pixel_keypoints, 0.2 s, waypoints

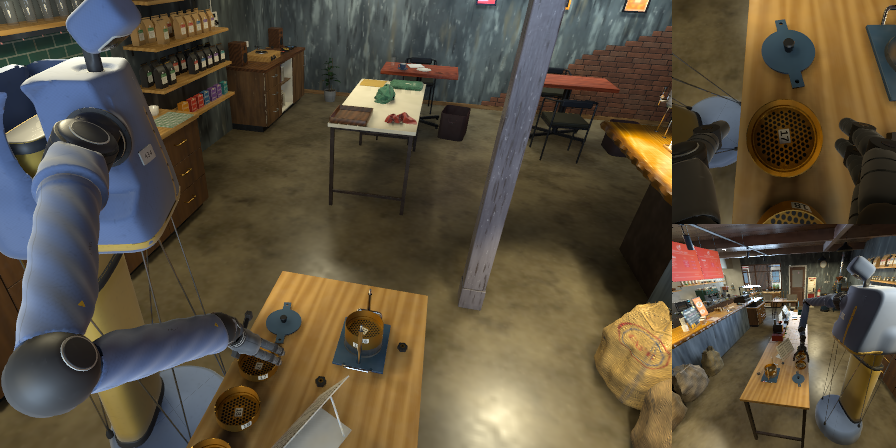R -256 399 1343, 13 46 88, 95 20 -24, 144, tips 0 -84 177, 15 83 178, -15 82 178. Base. Camera 1146, 3 -85 -53

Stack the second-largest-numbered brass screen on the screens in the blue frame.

R408681508398682507442701509t500500500i500499500m500499500 B500500500
